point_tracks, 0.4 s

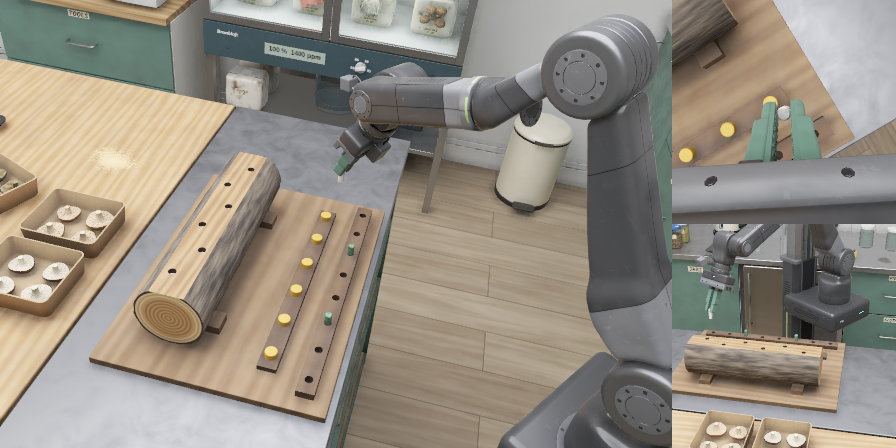R 15 -109 1214, -41 49 77, 64 -44 63, 11. Camera 838, 9 -77 -64
0: (371.3, 127.1, 1.122)
1: (337.5, 168.6, 1.205)
2: (347.8, 162.4, 1.224)

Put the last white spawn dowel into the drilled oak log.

0: (323.6, 105.6, 1.092)
1: (294.0, 148.5, 1.177)
2: (301.5, 144.5, 1.190)
